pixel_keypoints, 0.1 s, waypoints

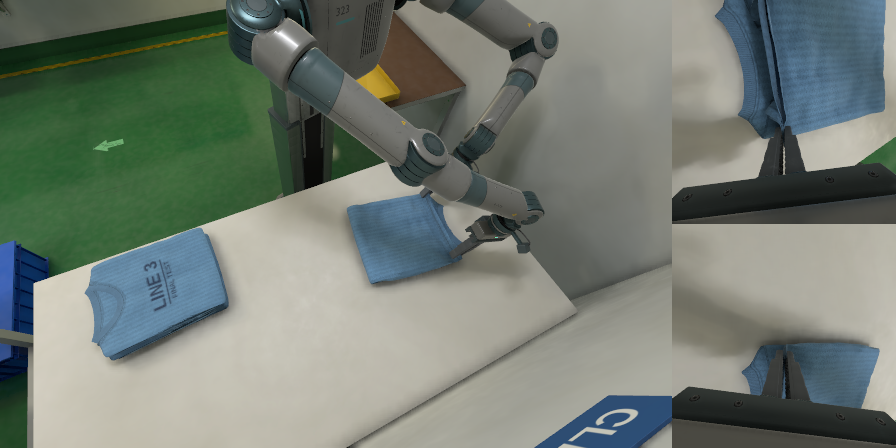R 385 96 975, -38 53 76, -88 2 -47, 6. L 319 -109 1086, -39 52 76, -88 3 -47, 4. Base. Camera 921, 5 -49 -87

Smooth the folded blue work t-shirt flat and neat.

R644515496625541505614544502 L609420496585453501595452505 B500500500
